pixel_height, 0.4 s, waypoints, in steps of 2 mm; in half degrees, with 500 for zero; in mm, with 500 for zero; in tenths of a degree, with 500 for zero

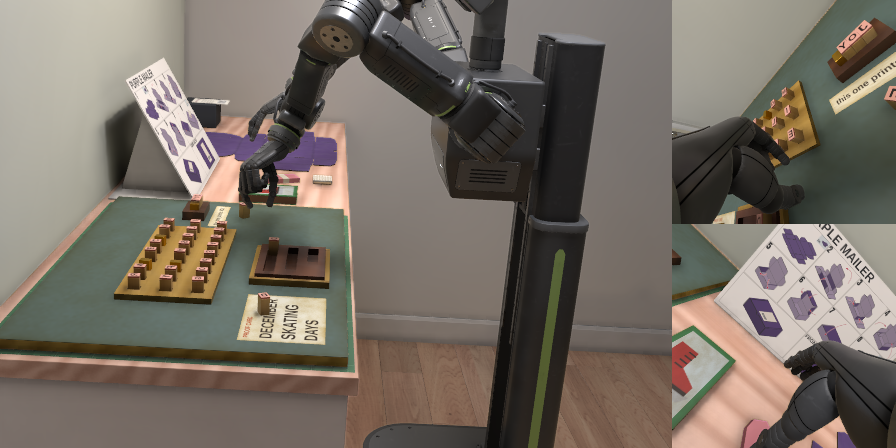R -125 425 2007, 0 100 0, -100 0 0, 81, tips 13 -10 103, 18 89 104, 3 90 105, -11 90 102, -24 88 86. L -119 456 1564, 13 96 -25, 92 -2 39, 15, tips 12 -20 104, 13 -59 105, 5 -36 62, -8 -33 55, -18 -33 50. Base. Camera 1343, 2 30 95, 100 -6 0

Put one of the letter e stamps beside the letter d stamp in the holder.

R272137459500500500500 L247190438526462519501t500499500i500500500m500500500r500500500l500500499 B500500500
